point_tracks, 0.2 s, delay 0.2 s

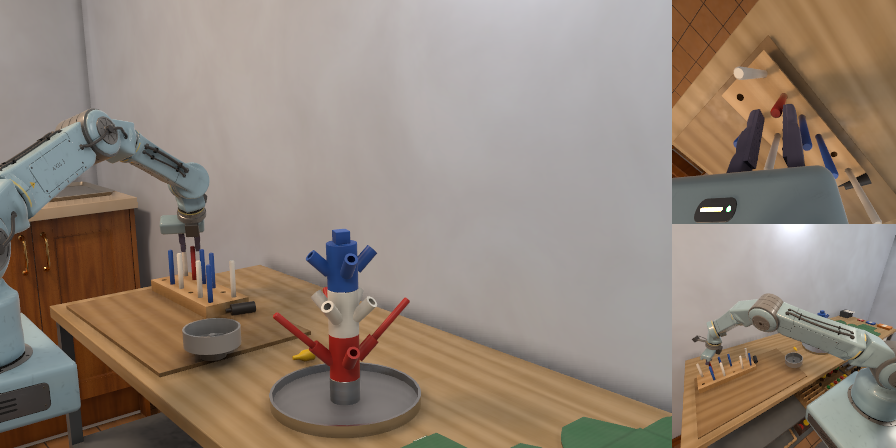R -354 55 1798, -3 81 58, 99 -5 12, 23. Base. Camera 521, -3 -98 -20
0: (189.9, 205.4, 1.728)
1: (185.4, 245.4, 1.795)
2: (202.9, 244.4, 1.801)
base: (0.000, 0.000, 0.000)

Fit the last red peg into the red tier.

0: (190.0, 210.8, 1.735)
1: (185.5, 250.2, 1.803)
2: (202.9, 249.2, 1.809)
